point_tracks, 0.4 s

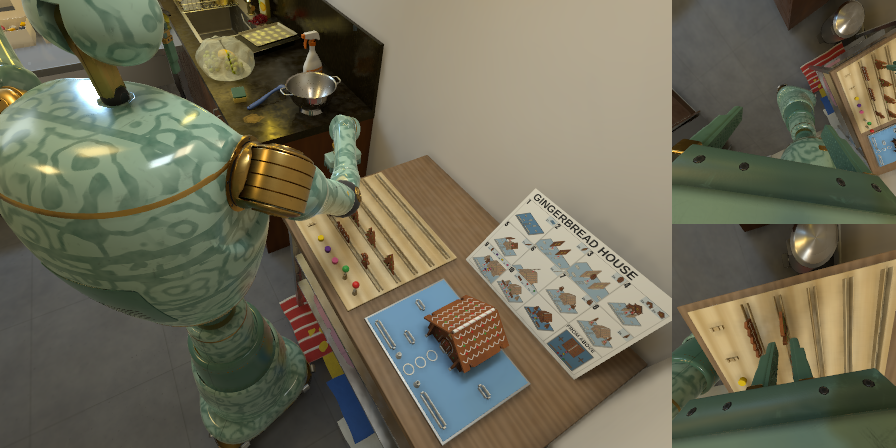R 18 -149 1196, -4 64 77, 88 -34 32, 18. L -446 -392 850, -3 64 77, 96 24 -16, 110. Base. Camera 942, 3 -64 -77
0: (342.2, 152.0, 1.104)
1: (335.5, 181.4, 1.190)
2: (345.2, 178.0, 1.202)
10: (132.1, 7.6, 0.757)
11: (176.1, 66.9, 0.840)
12: (129.5, 57.9, 0.860)
base: (0.000, 0.000, 0.000)

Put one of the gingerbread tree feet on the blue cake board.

0: (341.9, 161.2, 1.133)
1: (335.4, 189.2, 1.220)
2: (344.9, 185.9, 1.232)
10: (132.0, 7.6, 0.757)
11: (176.0, 66.9, 0.839)
12: (129.5, 57.9, 0.860)
